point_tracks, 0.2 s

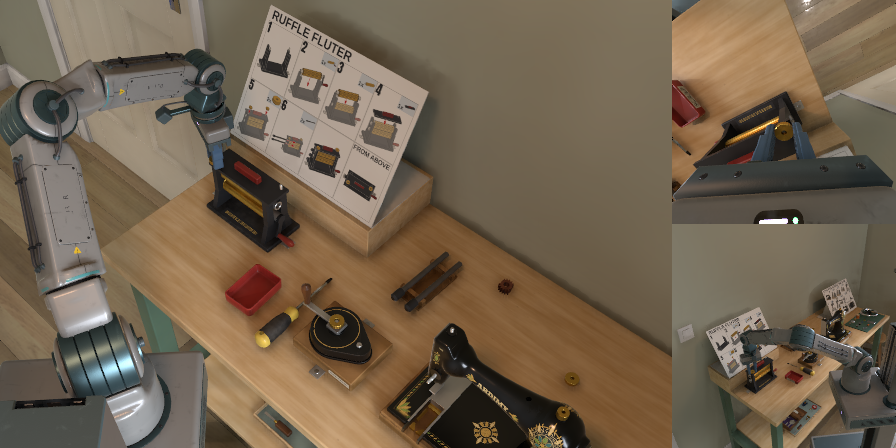R -252 -138 1655, 0 65 76, -43 -68 59, 25. Base. Camera 1305, 0 -66 -75
0: (207.4, 113.1, 1.564)
1: (217.8, 163.6, 1.642)
2: (210.5, 150.1, 1.668)
base: (0.000, 0.000, 0.000)

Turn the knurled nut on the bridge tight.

0: (207.1, 113.3, 1.564)
1: (213.3, 160.5, 1.648)
2: (214.7, 153.6, 1.661)
